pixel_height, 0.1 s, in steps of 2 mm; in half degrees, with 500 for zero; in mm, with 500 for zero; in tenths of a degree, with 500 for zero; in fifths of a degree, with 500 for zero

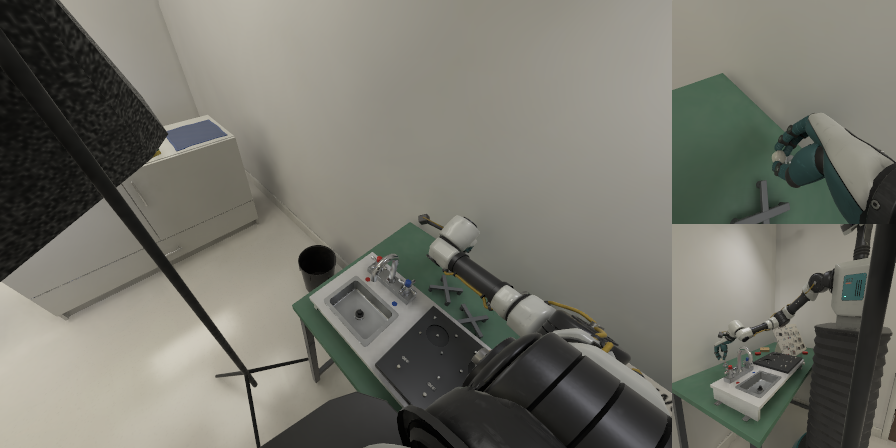R 368 669 548, 1 100 1, 64 -1 77, 14, tips 15 32 124, 24 60 126, 6 61 125, -10 41 57, -22 41 52. Base. Head -30 44. Camera 1569, 0 70 72, 100 0 0

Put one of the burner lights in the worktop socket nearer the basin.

R441259460499514501487t502511497i499494498m500496498r500500500l500500500 B500500500 E501500
